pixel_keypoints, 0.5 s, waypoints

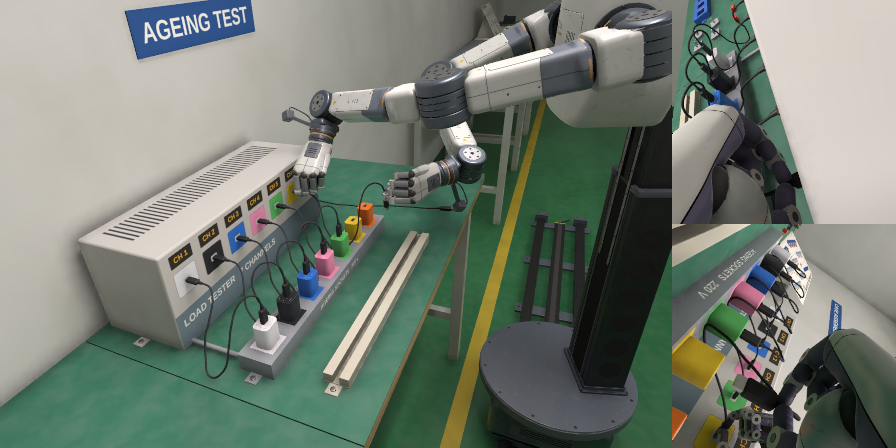R 108 -75 1069, -94 2 34, -29 48 -83, 0, tips 17 37 107, 19 51 109, 7 45 62, -10 44 56, -22 42 50. L -73 -66 1118, -2 85 53, 36 -49 80, 0, tips 17 -35 107, 19 -49 108, 7 -46 62, -10 -44 55, -22 -42 51. Base. Camera 608, -7 -87 -49

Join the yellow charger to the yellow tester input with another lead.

R596448498546449498544454498t502512493i503489492m500500500r500500499l500500500 L463390507466454509462460505t504477484i505521481m500500500r500500500l501500500 B500500500
